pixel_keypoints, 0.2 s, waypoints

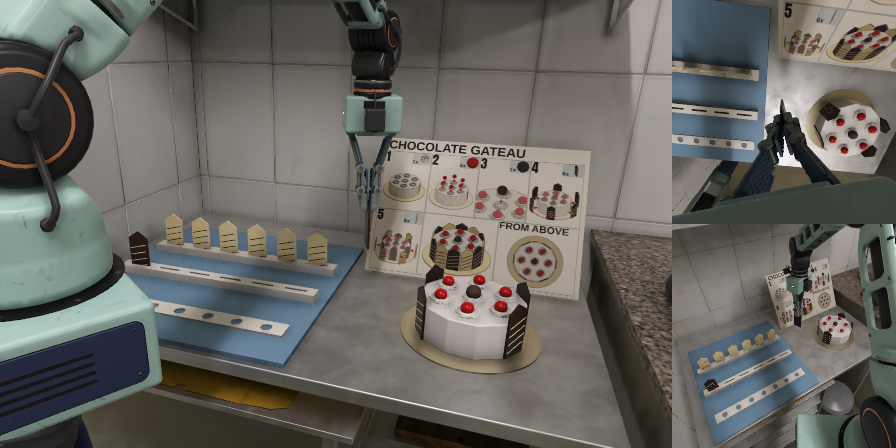R 58 -44 897, -2 94 33, 100 -1 7, 3. Base. Camera 1251, 2 -94 -33

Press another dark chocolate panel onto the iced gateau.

R571363490562464488570463493 B500500500
